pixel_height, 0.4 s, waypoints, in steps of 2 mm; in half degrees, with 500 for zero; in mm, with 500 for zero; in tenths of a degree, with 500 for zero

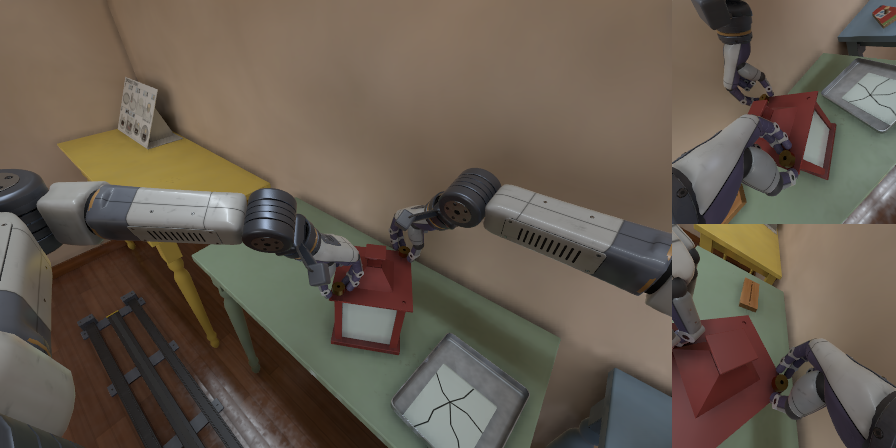R 152 440 461, 1 100 0, -39 1 92, 29, tips 15 25 124, 24 69 126, 6 68 125, -10 39 64, -22 40 57. L 4 442 358, -1 100 0, -84 -1 -54, 29, tips 15 -25 124, 24 -69 125, 6 -68 125, -10 -39 64, -22 -40 57. Base. Camera 1412, 0 62 78, 100 0 0

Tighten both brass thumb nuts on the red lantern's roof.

R404249486500421501500t501500500i500500500m500499500r500501501l501500503 L338286485501420500501t500500500i500500500m500500500r500499501l501501503 B500500500
